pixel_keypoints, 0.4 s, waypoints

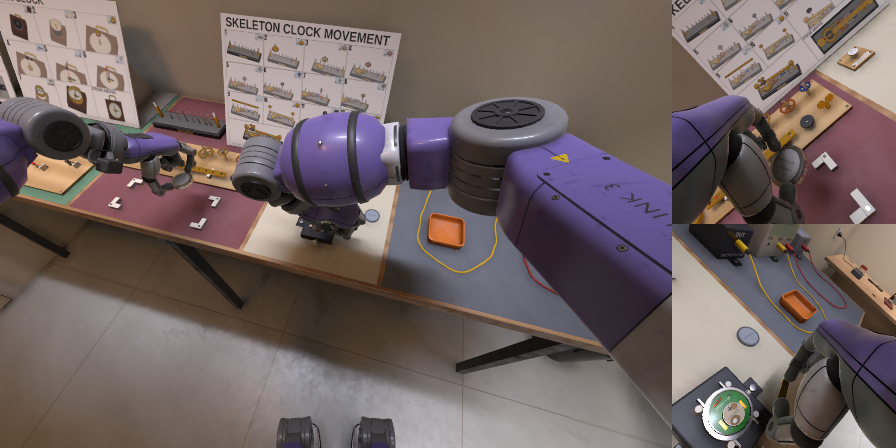R 4 14 548, 2 55 84, 100 -3 0, 12, tips 18 28 107, 17 65 108, 6 45 63, -10 43 56. L -328 -90 565, 0 56 83, -42 75 -51, 24, tips 16 -20 107, 17 -73 108, 6 -45 63, -10 -43 56. Base. Camera 1307, 0 -56 -83

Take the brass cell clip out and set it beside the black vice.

R514476501508530497516526503t500509496i501491496m500499501r500500500 L313364500341441507350428493t500495498i501505498m500500500r500500500
